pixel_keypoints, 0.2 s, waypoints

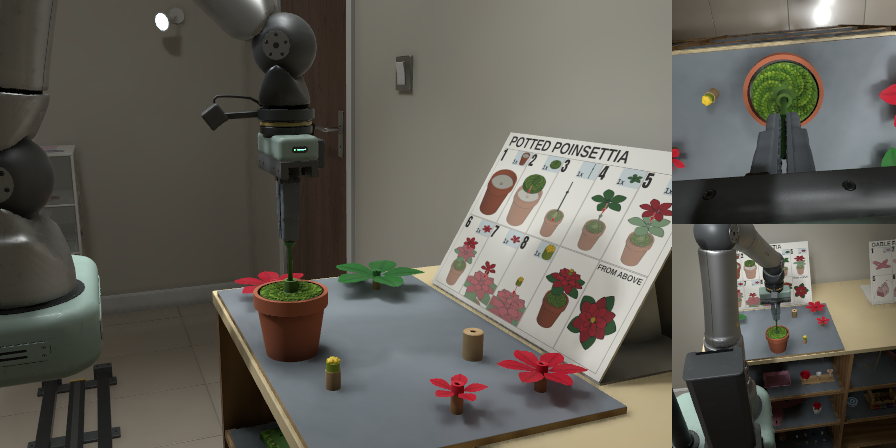R -60 7 820, 1 98 22, -34 -21 92, 4. Base. Camera 1178, -1 -98 -22

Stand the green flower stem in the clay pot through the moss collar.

R450380503456525501449517506
